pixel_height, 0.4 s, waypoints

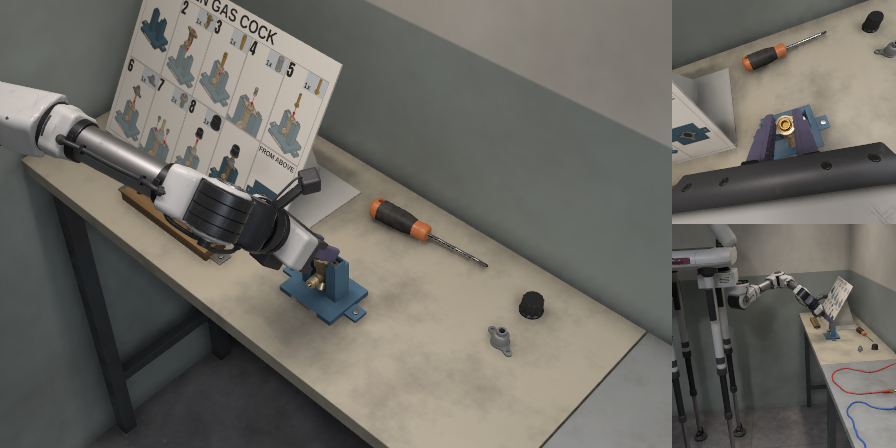R -25 931 923, 52 72 45, 66 0 -75, 22. Base. Camera 1025, 0 69 72, 100 1 0

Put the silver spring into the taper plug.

R299233127501500499496
